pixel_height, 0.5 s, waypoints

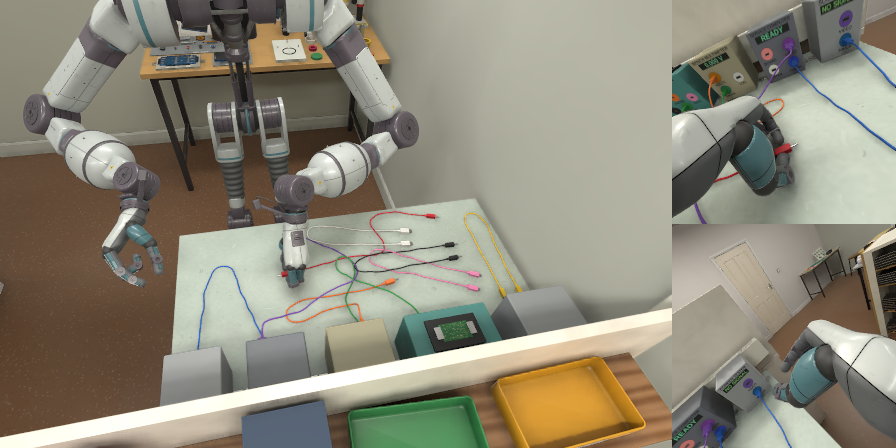R -407 783 498, 66 44 -62, -68 -1 -73, 12, tips 22 35 153, 23 80 155, 8 55 93. L -98 945 609, -17 98 -5, -34 -1 94, 8, tips 24 -38 133, 26 -79 135, 8 -55 93. Base. Camera 943, 3 76 65, 100 -4 0

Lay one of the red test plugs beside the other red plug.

R147273160500500499501t500499501i500501500m500500500 L287275000500500500493t500497500i501508501m500500500 B500500500
